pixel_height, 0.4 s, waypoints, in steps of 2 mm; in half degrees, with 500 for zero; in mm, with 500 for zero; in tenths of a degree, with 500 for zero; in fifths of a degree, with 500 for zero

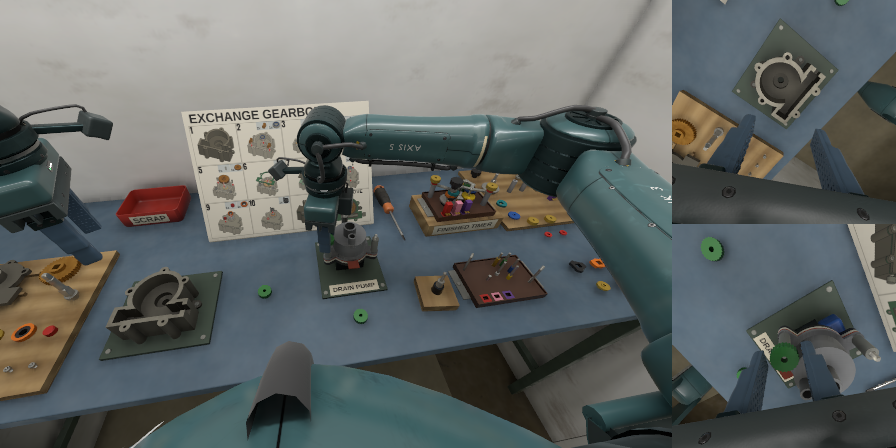R -17 374 340, 0 100 -1, 15 1 99, 35. L -340 267 242, 0 100 1, 55 1 -83, 58. Base. Head -9 45. Camera 1354, 0 70 71, 100 0 0

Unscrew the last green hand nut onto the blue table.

R326236490500399501465 L087237543 B500500500 E499500
